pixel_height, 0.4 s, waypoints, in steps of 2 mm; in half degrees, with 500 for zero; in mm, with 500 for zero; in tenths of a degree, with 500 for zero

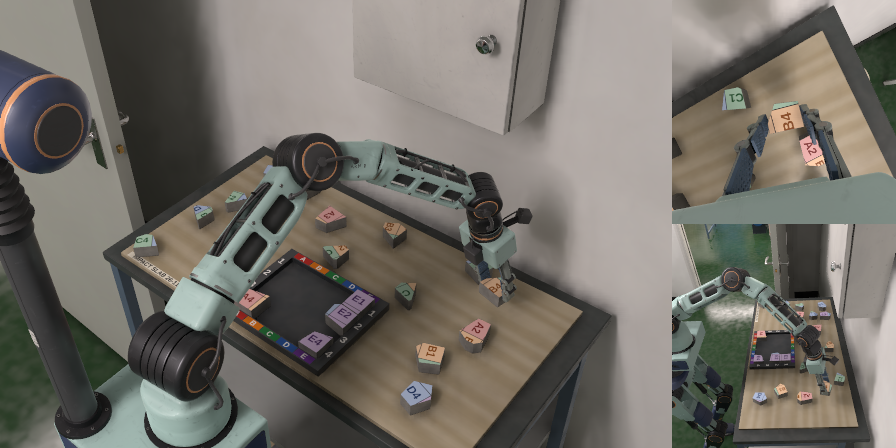R 294 1172 1171, 22 96 17, 60 1 -80, 55. Base. Camera 2094, -2 65 76, 100 3 0

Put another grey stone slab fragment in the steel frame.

R426284461500546501494 B500500500
